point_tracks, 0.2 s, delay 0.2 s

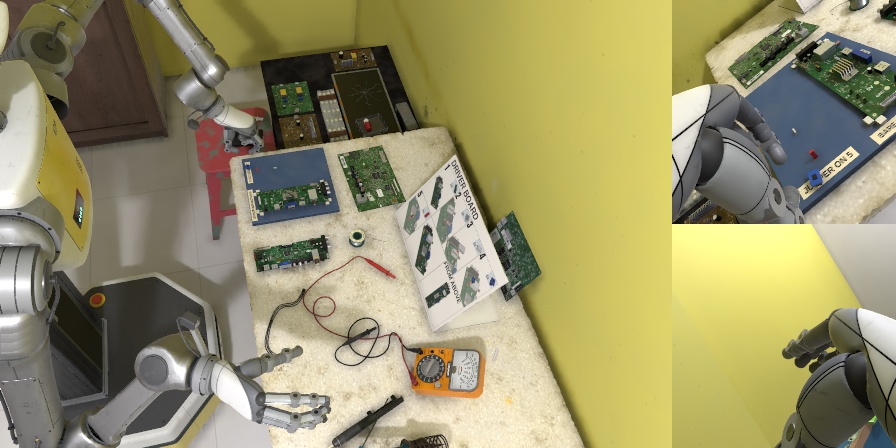R -45 239 900, 93 -14 34, 36 53 -77, 104, tips 9 -10 133, 25 112 135, 7 113 135, -11 113 131. L -252 -197 1571, -3 63 78, -100 1 -4, 12, tips 16 -31 122, 18 -71 124, 7 -46 80, -11 -44 71. Base. Camera 1279, 3 -54 -84
0: (231.0, 393.2, 0.858)
1: (294.4, 347.2, 0.947)
2: (320.1, 404.9, 0.852)
3: (0.009, -0.010, 0.133)
4: (0.025, 0.112, 0.135)
5: (0.007, 0.113, 0.135)
6: (-0.011, 0.113, 0.131)
10: (238.6, 117.8, 1.478)
11: (237.4, 151.5, 1.570)
12: (249.0, 151.4, 1.572)
13: (0.016, -0.031, 0.122)
14: (0.018, -0.071, 0.124)
15: (0.007, -0.046, 0.080)
16: (-0.011, -0.044, 0.071)
base: (0.000, 0.000, 0.000)

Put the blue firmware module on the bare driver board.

0: (231.3, 393.3, 0.859)
1: (294.6, 347.2, 0.947)
2: (320.3, 404.9, 0.852)
10: (241.6, 129.8, 1.496)
11: (240.5, 162.6, 1.588)
12: (252.1, 162.3, 1.590)
13: (0.017, -0.030, 0.123)
14: (0.018, -0.070, 0.124)
15: (0.007, -0.047, 0.080)
